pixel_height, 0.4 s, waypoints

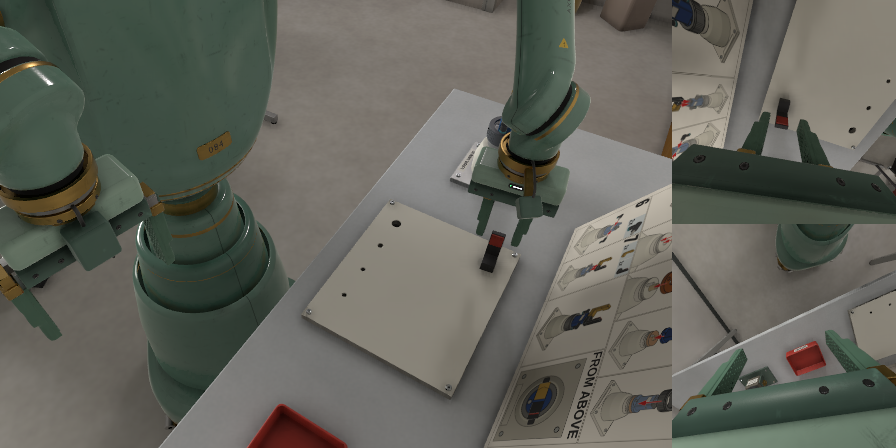R -215 409 287, 0 100 0, 70 0 71, 110. L 233 554 485, 0 100 0, -91 0 41, 39. Base. Camera 635, 0 74 67, 100 0 0

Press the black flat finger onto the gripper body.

R108285226 L496237062500500500500 B500500500
